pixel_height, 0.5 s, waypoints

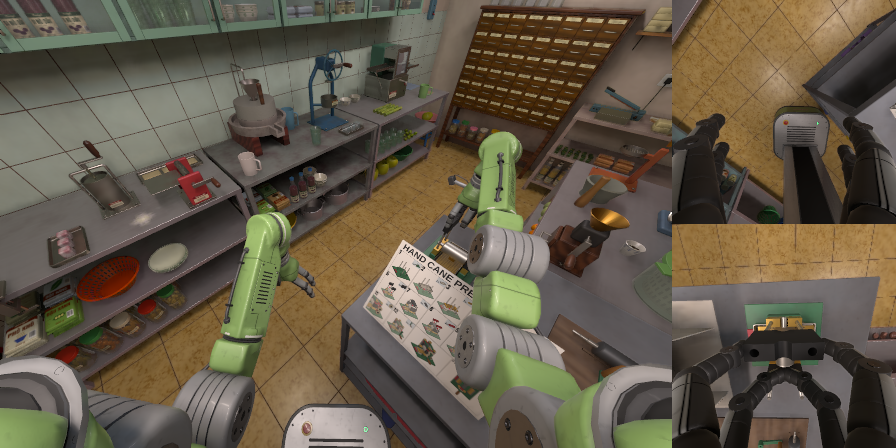R 412 532 522, 0 100 0, 74 0 68, 74, tips 18 -45 146, 18 45 146, -18 5 146, -18 -4 146. L -145 612 322, 0 100 0, 100 0 -1, 126, tips 18 74 147, 18 -74 147, -18 -74 147, -18 74 147. Base. Camera 746, 0 72 69, 100 0 0

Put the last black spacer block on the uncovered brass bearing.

R454229170500500500486t500538490i500445480m500456464r500544464 L286287134 B500500500
